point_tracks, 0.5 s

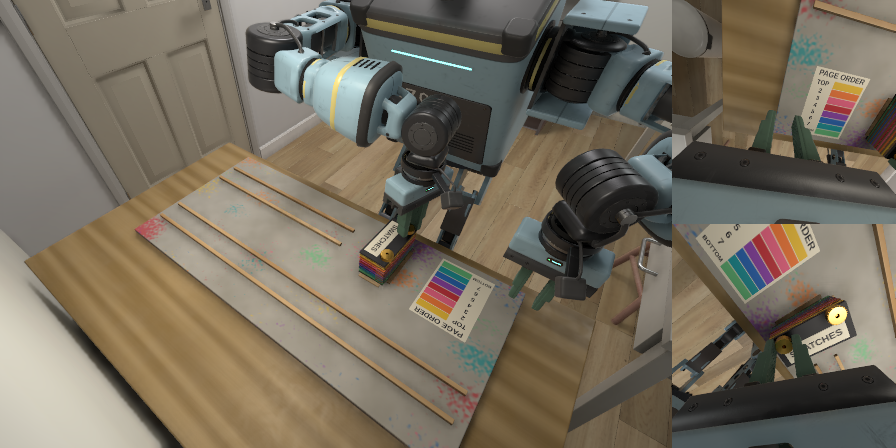R 138 4 647, 0 70 71, -83 40 -40, 23. L 293 109 526, 0 70 72, -79 -44 43, 24. Base. Camera 561, -2 -70 -72
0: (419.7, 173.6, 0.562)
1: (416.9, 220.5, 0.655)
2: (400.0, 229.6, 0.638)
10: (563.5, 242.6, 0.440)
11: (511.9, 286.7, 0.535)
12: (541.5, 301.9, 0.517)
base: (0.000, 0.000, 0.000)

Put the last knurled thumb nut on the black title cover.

0: (419.7, 175.1, 0.564)
1: (416.0, 222.0, 0.657)
2: (401.0, 230.2, 0.642)
10: (563.7, 242.6, 0.440)
11: (512.0, 286.6, 0.535)
12: (541.7, 301.8, 0.516)
